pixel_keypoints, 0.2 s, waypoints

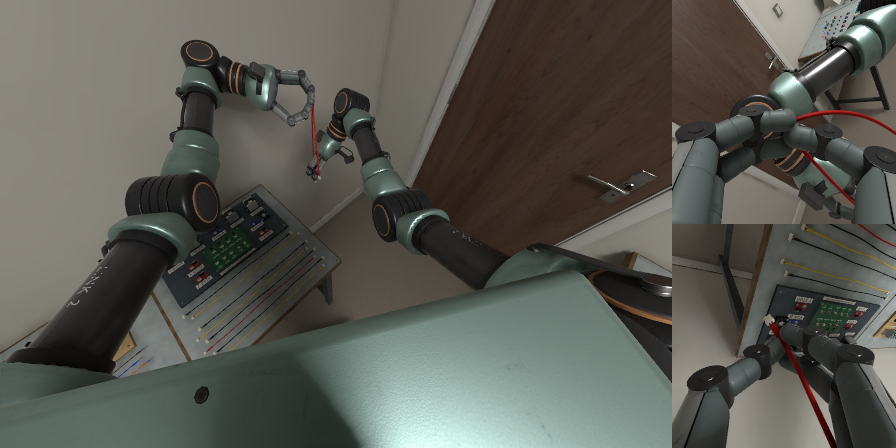R -73 -163 724, -48 58 66, -33 58 -75, 0, tips 0 -7 146, 12 5 147, -12 2 146. L -50 -275 513, 96 21 19, -25 96 16, 0, tips 0 9 129, 12 0 131, -12 0 131. Base. Camera 812, 0 -51 -86

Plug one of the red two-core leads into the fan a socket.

R494378500t500504498i500496498m500498499 L424294499t500485489i500513491m500513491 B500500500
